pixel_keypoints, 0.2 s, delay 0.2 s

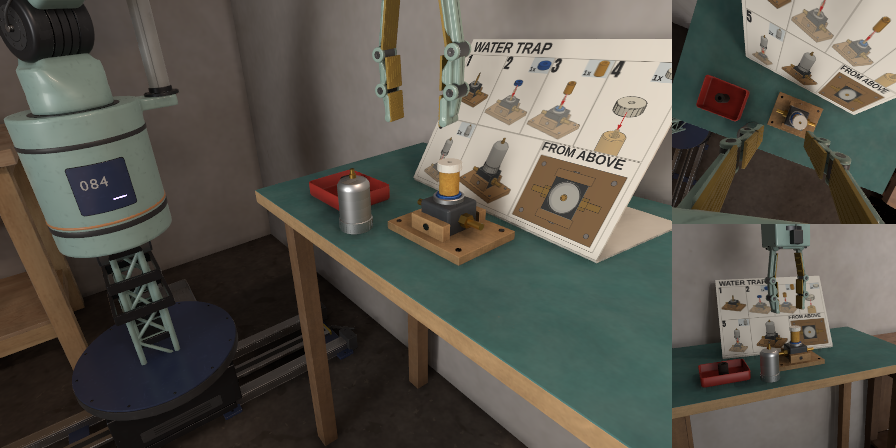R 121 -170 620, 10 90 42, 71 23 -66, 80. Camera 330, -9 -90 -43

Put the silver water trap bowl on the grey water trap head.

R545152502515293463584286547
